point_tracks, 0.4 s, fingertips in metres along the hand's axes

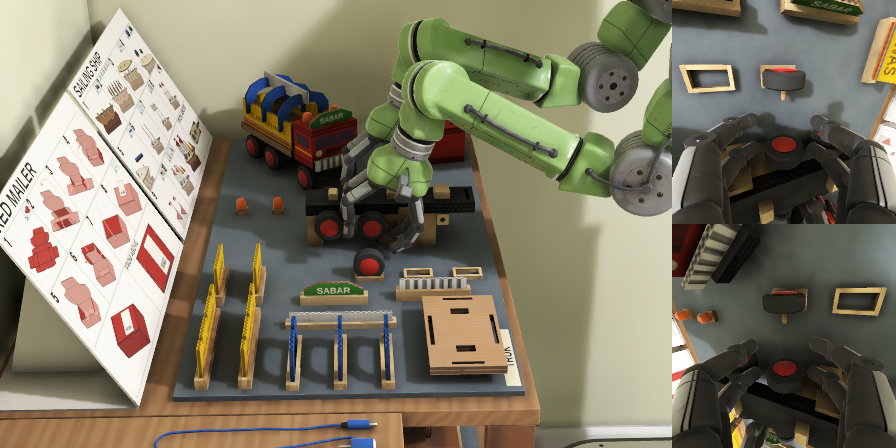R 57 -51 1797, -33 88 34, 94 30 14, 57, tips 18 -36 146, 18 36 146, -18 36 146, -18 -36 146. L 56 10 1682, -33 78 53, -94 -30 -14, 57, tips 18 37 146, 18 -37 147, -18 -36 147, -18 36 147. Base. Camera 833, -3 -89 -46
0: (396.8, 123.2, 1.757)
1: (348.2, 184.2, 1.791)
2: (393.0, 198.6, 1.802)
3 thumb: (0.018, -0.036, 0.146)
4 index: (0.018, 0.036, 0.146)
5 middle: (-0.018, 0.036, 0.146)
6 ring: (-0.018, -0.036, 0.146)
10: (401.0, 165.2, 1.618)
11: (348.0, 221.9, 1.676)
12: (396.1, 237.4, 1.687)
13 thumb: (0.018, 0.037, 0.146)
14 index: (0.018, -0.037, 0.147)
15 middle: (-0.018, -0.036, 0.147)
16 ring: (-0.018, 0.036, 0.147)
base: (0.000, 0.000, 0.000)

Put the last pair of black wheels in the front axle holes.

0: (397.1, 106.6, 1.746)
1: (348.1, 167.5, 1.784)
2: (393.3, 182.1, 1.795)
3 thumb: (0.018, -0.037, 0.146)
5 middle: (-0.018, 0.037, 0.146)
6 ring: (-0.018, -0.037, 0.146)
10: (398.2, 151.0, 1.602)
11: (350.5, 211.1, 1.662)
12: (391.9, 223.4, 1.671)
13 thumb: (0.018, 0.030, 0.145)
14 index: (0.018, -0.027, 0.145)
15 middle: (-0.018, -0.025, 0.145)
16 ring: (-0.018, 0.026, 0.145)
